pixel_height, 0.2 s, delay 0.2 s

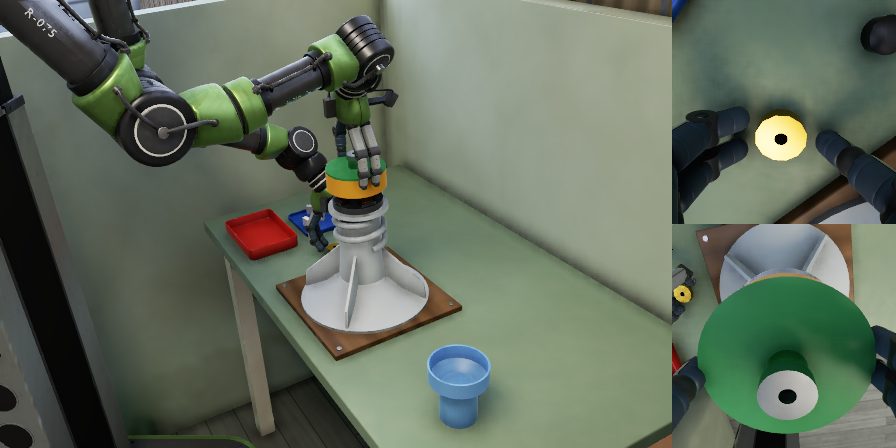R -5 474 1089, 0 100 0, 38 0 -93, 100, tips 0 -57 145, 12 59 147, -12 59 147. L -62 739 1278, 0 100 0, 92 0 -39, 44, tips 0 30 145, 12 -31 146, -12 -31 146. Base. Camera 759, -4 47 88, 100 8 0

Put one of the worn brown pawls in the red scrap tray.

R354135349500504500485t500519501i500484501m500484501 L343227080500511500498t500499500i500502500m500501500 B500500500
